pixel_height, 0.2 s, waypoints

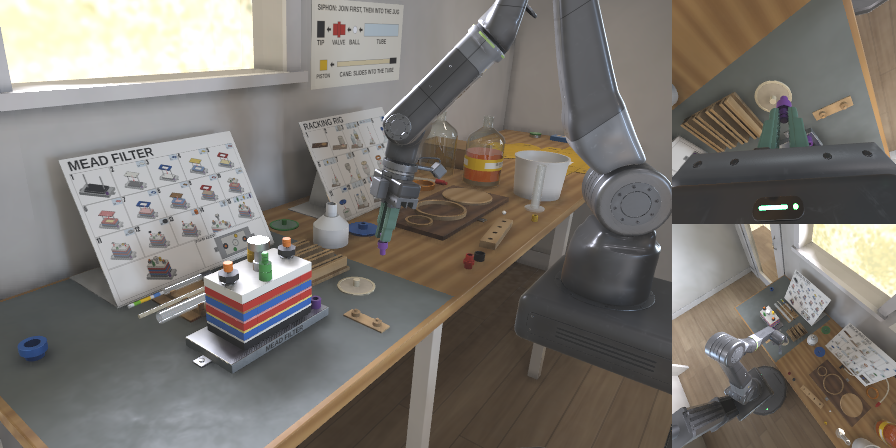R 107 396 979, -17 98 -6, 39 1 -92, 10. Base. Camera 522, 1 36 93, 100 -3 0

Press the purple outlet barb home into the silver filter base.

R358242122497473501490 B500500500
